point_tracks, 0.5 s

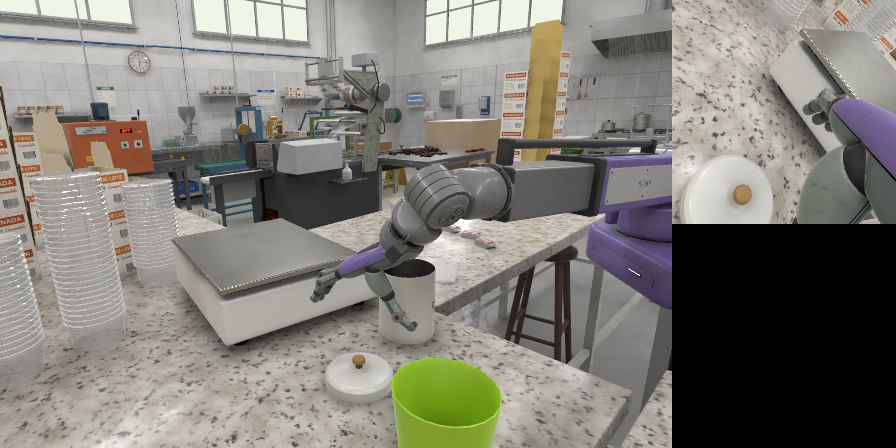R 38 148 643, 3 96 26, -83 -12 54, 93, tips 15 -37 105, 21 130 99, 4 132 103, -13 132 99, -33 124 76. Camera 1326, -3 -96 -26
0: (357.8, 244.6, 0.611)
1: (392.1, 326.9, 0.612)
2: (329.5, 309.2, 0.673)
3: (0.015, -0.037, 0.105)
4: (0.021, 0.130, 0.099)
5: (0.004, 0.132, 0.103)
6: (-0.013, 0.132, 0.099)
7: (-0.033, 0.124, 0.076)

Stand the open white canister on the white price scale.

0: (379.6, 188.9, 0.650)
1: (411.8, 266.4, 0.651)
2: (351.1, 254.8, 0.712)
3: (0.015, -0.029, 0.110)
4: (0.021, 0.122, 0.108)
5: (0.004, 0.123, 0.112)
6: (-0.013, 0.123, 0.108)
7: (-0.030, 0.118, 0.084)
